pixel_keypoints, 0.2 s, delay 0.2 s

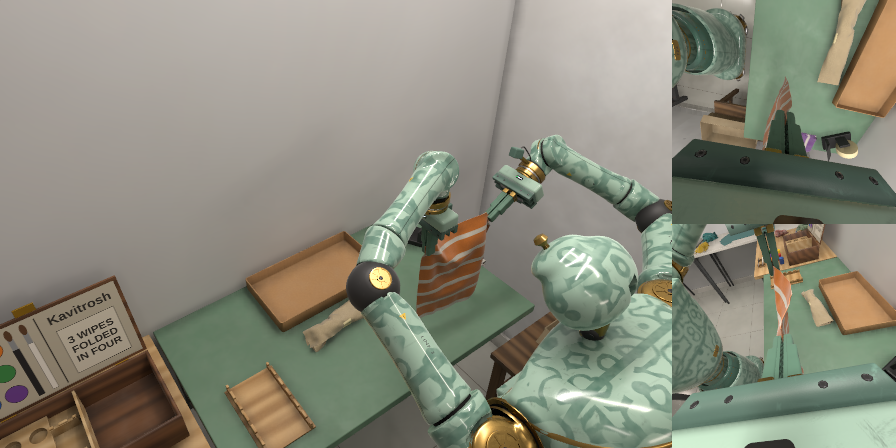R 369 -22 1280, -70 72 -5, -58 -52 63, 2. L 206 54 1192, 4 76 65, -57 -51 64, 2. Base. Camera 1087, -4 -77 -64

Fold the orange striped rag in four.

R692426513660480516656475512 L604466513596523513600529517 B500500500
